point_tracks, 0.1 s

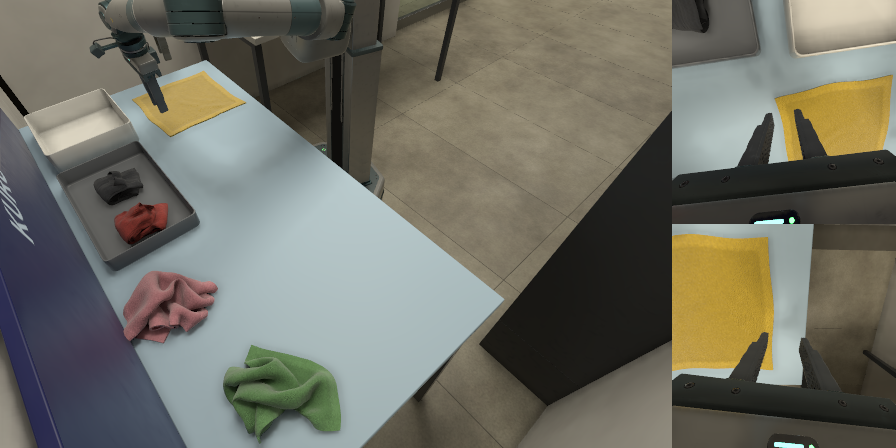R -605 -605 1319, -1 62 78, -55 -66 52, 52. L -523 -355 1108, -2 56 83, -65 -63 41, 34. Base. Camera 765, 0 -62 -79
0: (150.9, 15.8, 1.225)
1: (166.9, 56.0, 1.300)
2: (160.5, 47.5, 1.337)
10: (142.1, 66.4, 1.009)
11: (154.3, 98.6, 1.119)
12: (162.7, 107.7, 1.097)
base: (0.000, 0.000, 0.000)

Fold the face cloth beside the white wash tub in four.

0: (167.0, 15.2, 1.232)
1: (182.5, 54.7, 1.310)
2: (175.3, 47.4, 1.343)
10: (132.6, 57.3, 1.045)
11: (145.2, 89.9, 1.155)
12: (153.1, 98.4, 1.132)
